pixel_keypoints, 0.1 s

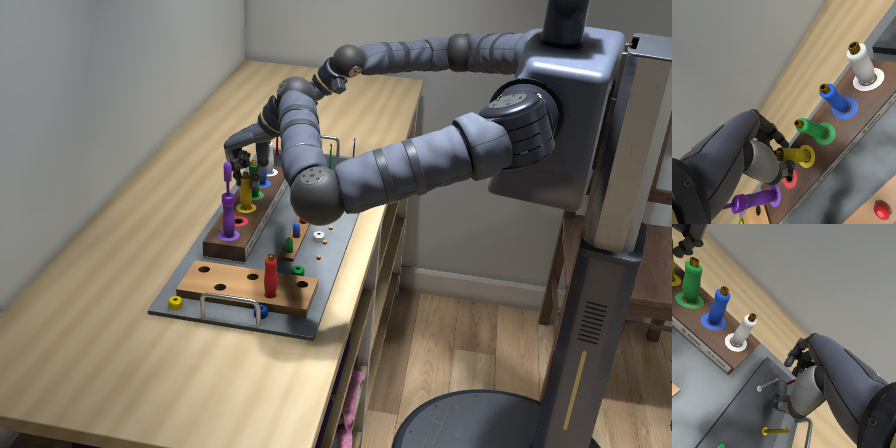R -108 -206 1863, -17 86 49, -99 -15 -9, 12, tips 17 28 106, 17 66 108, 6 44 74, -10 40 66, -21 39 59. L -184 -88 1632, -10 94 32, 90 23 -37, 10, tips 12 -27 124, 16 -61 125, 6 -45 63, -10 -43 56, -22 -41 51. Base. Camera 854, 5 -87 -50

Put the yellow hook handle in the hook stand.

R461294499462369500445364499t500499501i500501500m500500500l500500500 L417324483420415483404409484t500503500i500497500r500500500l501501500 B500500500
